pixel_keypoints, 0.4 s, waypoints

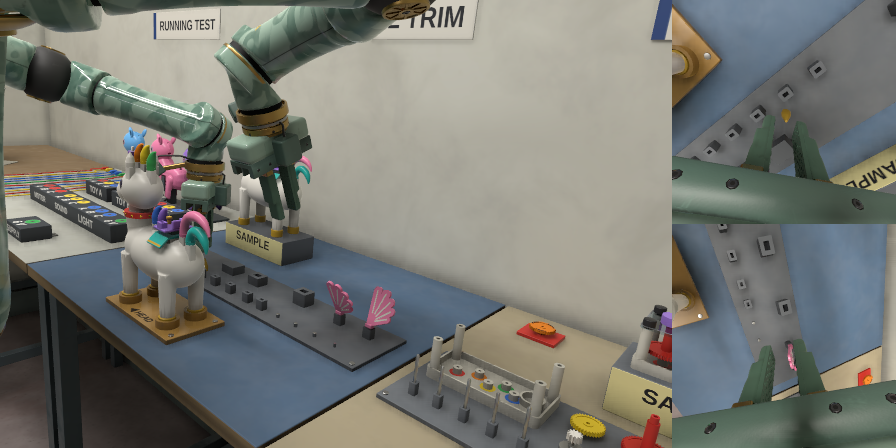R -75 -26 756, 16 86 49, 66 -46 59, 22. L -245 35 947, -9 96 25, 7 -25 97, 21. Base. Camera 355, 8 -96 -25

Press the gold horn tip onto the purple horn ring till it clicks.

R430357500 L371437505373527506366538506 B500500500
